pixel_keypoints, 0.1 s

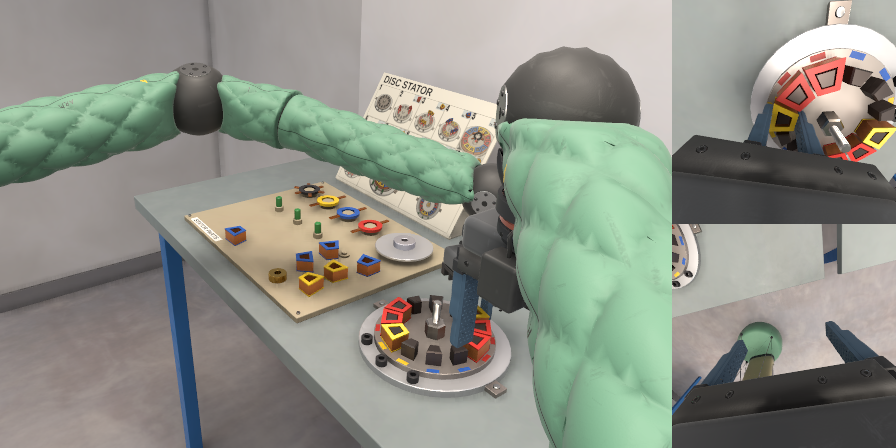R 146 117 482, -2 90 44, 57 37 -73, 110. L 220 144 949, -2 90 44, -94 13 -31, 31. Camera 1437, 2 -90 -44

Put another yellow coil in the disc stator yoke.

R703517500 L645538502630638507641635497
